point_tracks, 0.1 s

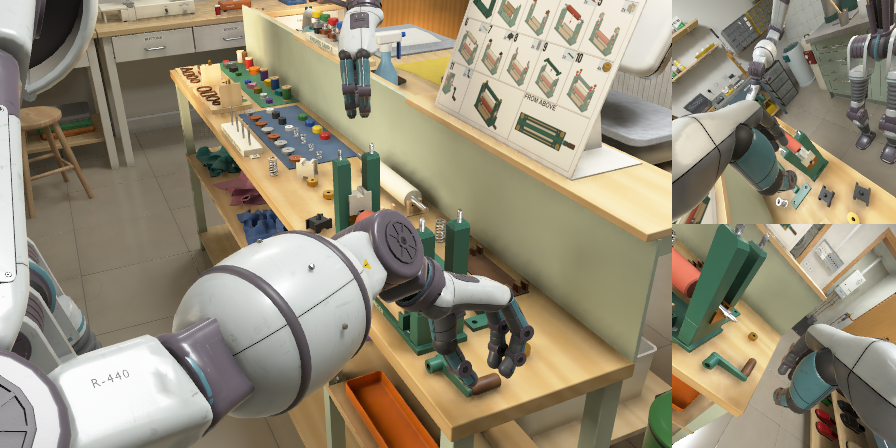R 190 183 875, 25 89 37, 88 -37 31, 25, tips 21 35 153, 30 80 155, 5 80 154. L 37 -225 1258, 5 91 42, 2 -42 91, 46, tips 21 -25 153, 30 -91 154, 6 -92 155. Base. Camera 672, -4 -88 -47
0: (465.4, 284.9, 0.831)
1: (468.4, 372.6, 0.869)
2: (496.4, 357.5, 0.882)
3: (0.021, 0.035, 0.153)
4: (0.030, 0.080, 0.155)
5: (0.005, 0.080, 0.154)
10: (352.5, 35.5, 1.208)
11: (354.7, 97.3, 1.288)
12: (354.9, 106.5, 1.228)
13: (0.021, -0.025, 0.153)
14: (0.030, -0.091, 0.154)
15: (0.006, -0.092, 0.155)
base: (0.000, 0.000, 0.000)

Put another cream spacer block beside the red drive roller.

0: (465.0, 285.1, 0.832)
1: (467.7, 372.9, 0.869)
2: (496.0, 357.7, 0.883)
3: (0.022, 0.035, 0.154)
4: (0.030, 0.080, 0.154)
10: (344.8, 31.8, 1.269)
11: (347.9, 90.9, 1.349)
12: (345.1, 99.5, 1.289)
13: (0.021, -0.024, 0.153)
